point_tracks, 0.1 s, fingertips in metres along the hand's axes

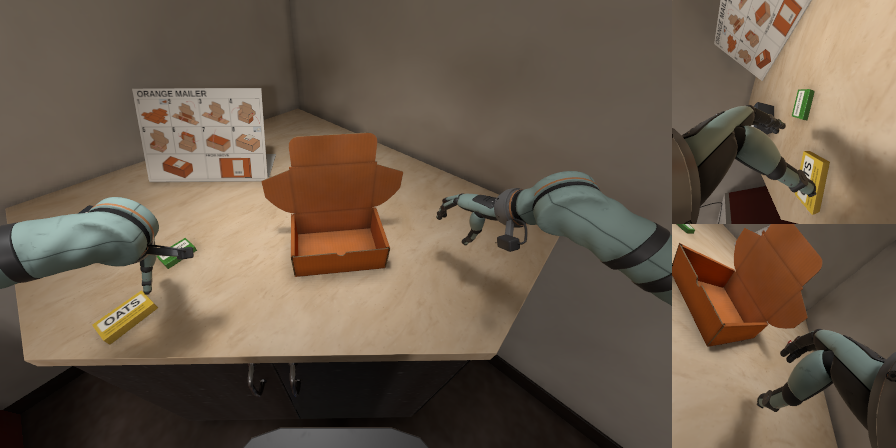R 250 7 551, -9 58 81, -49 -74 47, 60, tips 13 3 105, 18 76 106, 3 76 105. L -368 90 510, -27 79 55, 45 61 -66, 81, tips 12 8 104, 18 -84 106, 3 -87 105. Base. Head 0 41. Camera 542, 0 -72 -70
0: (484.6, 187.2, 0.454)
1: (466.5, 240.7, 0.532)
2: (440.0, 212.8, 0.570)
3 thumb: (0.013, 0.003, 0.105)
4 index: (0.018, 0.076, 0.106)
5 middle: (0.003, 0.076, 0.105)
10: (138.5, 220.2, 0.444)
11: (146.5, 288.8, 0.477)
12: (148.1, 251.6, 0.543)
13 thumb: (0.012, 0.008, 0.104)
14 index: (0.018, -0.084, 0.106)
15 middle: (0.003, -0.087, 0.105)
base: (0.000, 0.000, 0.000)
head: (0.000, 0.717)

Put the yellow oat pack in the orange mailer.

0: (484.3, 187.3, 0.454)
1: (466.2, 240.6, 0.533)
2: (439.9, 212.8, 0.570)
3 thumb: (0.013, 0.004, 0.105)
5 middle: (0.003, 0.075, 0.105)
10: (125.3, 230.0, 0.451)
11: (138.5, 297.5, 0.483)
12: (132.3, 262.6, 0.543)
14 index: (0.018, -0.087, 0.105)
15 middle: (0.004, -0.087, 0.105)
